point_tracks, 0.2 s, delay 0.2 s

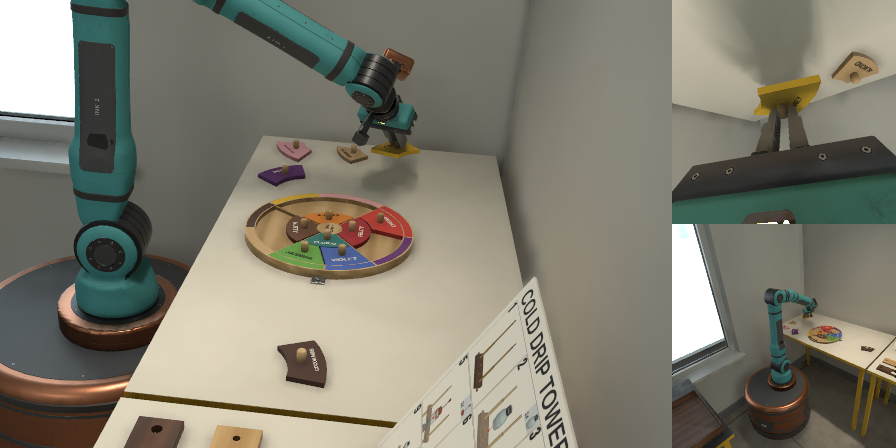R 134 -184 1716, 29 42 86, -88 -23 41, 12. Base. Camera 687, 6 -89 -45
0: (383.5, 108.5, 1.613)
1: (403.6, 139.9, 1.710)
2: (390.0, 137.2, 1.723)
base: (0.000, 0.000, 0.000)

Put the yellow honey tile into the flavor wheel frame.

0: (340.2, 120.9, 1.532)
1: (364.6, 153.4, 1.627)
2: (356.4, 151.4, 1.637)
